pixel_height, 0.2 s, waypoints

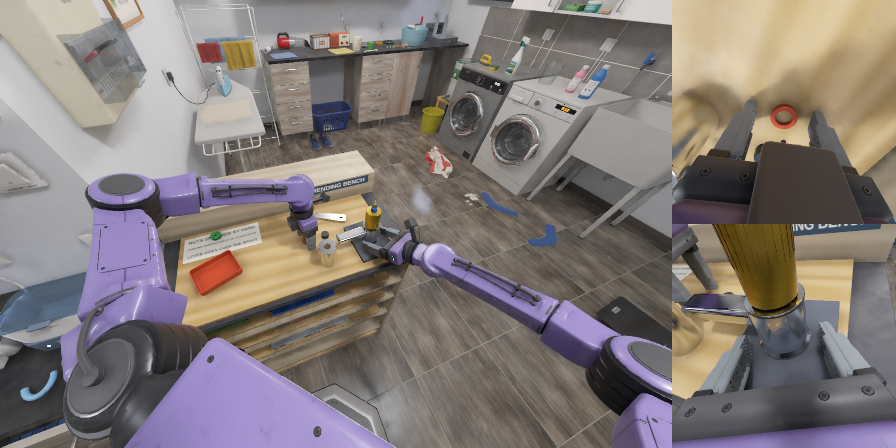R 128 570 454, -63 39 67, 73 0 69, 78. L -98 586 464, 0 100 0, -53 0 85, 63. Base. Head 26 48. Camera 611, 0 74 67, 100 0 0

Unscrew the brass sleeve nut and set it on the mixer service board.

R374240024497500497500 L306237026499501500500 B500500500
